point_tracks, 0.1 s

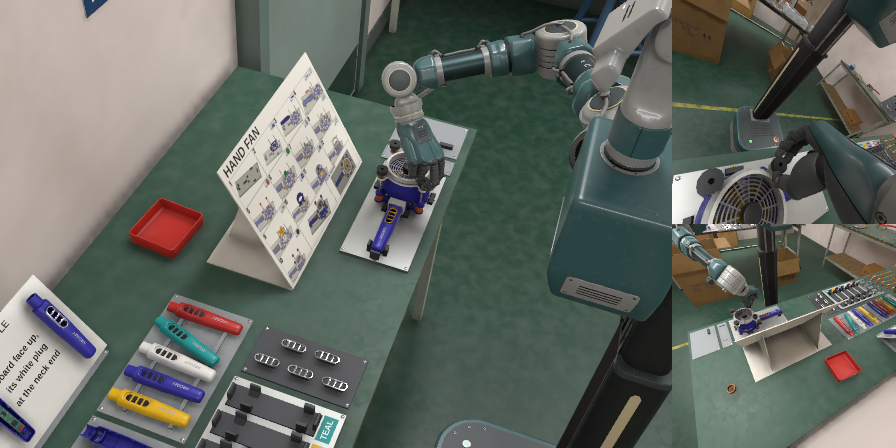R 186 -96 1646, -4 69 72, 51 63 -58, 18, tips 14 31 124, 24 64 125, 6 63 125, -10 41 62, -21 40 56. Base. Camera 1963, 5 -69 -72
0: (429.8, 134.0, 1.559)
1: (417.6, 172.6, 1.657)
2: (427.9, 183.2, 1.635)
3: (0.014, 0.031, 0.124)
4: (0.024, 0.064, 0.125)
5: (0.006, 0.063, 0.125)
6: (-0.010, 0.041, 0.062)
7: (-0.021, 0.040, 0.056)
base: (0.000, 0.000, 0.000)

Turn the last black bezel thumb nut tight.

0: (430.5, 134.1, 1.559)
1: (421.0, 174.2, 1.653)
2: (425.6, 181.4, 1.638)
3: (0.017, 0.044, 0.120)
4: (0.022, 0.056, 0.123)
5: (0.006, 0.057, 0.123)
6: (-0.010, 0.041, 0.059)
7: (-0.021, 0.040, 0.054)
